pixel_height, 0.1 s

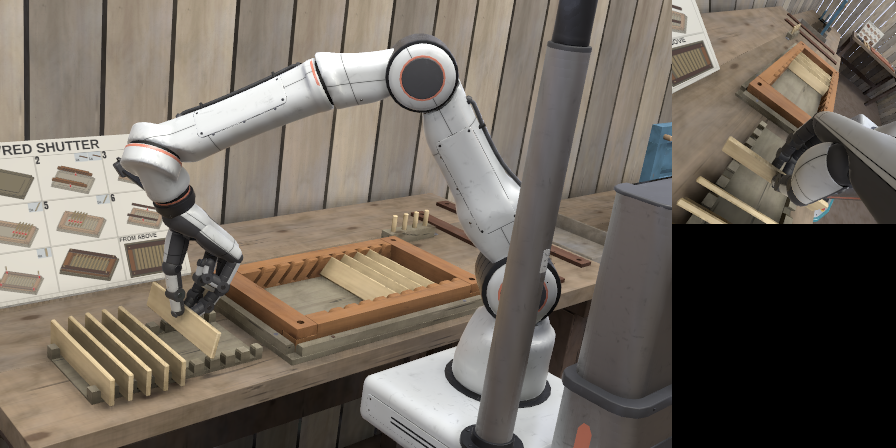R -182 639 1339, -14 98 -12, 76 19 63, 3, tips 21 54 177, 34 78 178, 8 78 178, -14 58 83, -30 57 75. Base. Camera 725, 4 33 94, 99 -11 0

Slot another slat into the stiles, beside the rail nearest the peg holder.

R209288107498500503497t501511497i499496499m500494497r499501497l500501498 B500500500
